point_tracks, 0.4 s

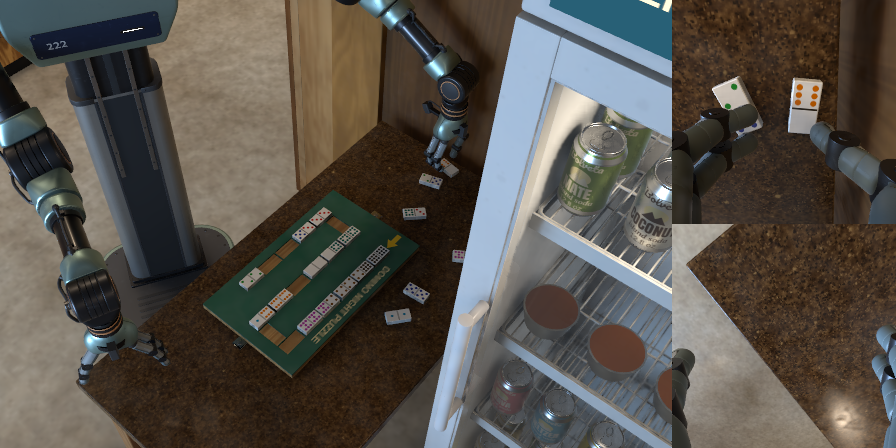R -392 263 1442, 0 63 78, 95 -25 20, 126, tips 0 -75 146, 12 74 147, -12 74 147. L 260 -156 1846, -1 63 78, 75 -51 42, 37, tips 0 28 145, 12 -27 146, -12 -27 147. Base. Camera 1398, 0 -63 -78
0: (108.5, 331.4, 1.348)
1: (83.4, 376.4, 1.427)
2: (162.4, 353.5, 1.456)
3: (0.000, -0.075, 0.146)
4: (0.012, 0.074, 0.147)
5: (-0.012, 0.074, 0.147)
10: (450.9, 120.2, 1.752)
11: (453.0, 151.5, 1.858)
12: (436.3, 163.0, 1.834)
13: (0.000, 0.028, 0.145)
14: (0.012, -0.027, 0.146)
15: (-0.012, -0.027, 0.147)
base: (0.000, 0.000, 0.000)

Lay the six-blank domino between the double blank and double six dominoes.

0: (108.4, 331.5, 1.348)
1: (83.3, 376.6, 1.427)
2: (162.3, 353.6, 1.456)
10: (453.5, 118.5, 1.758)
11: (456.1, 150.0, 1.863)
12: (438.9, 161.0, 1.840)
13: (0.000, 0.027, 0.145)
14: (0.012, -0.026, 0.146)
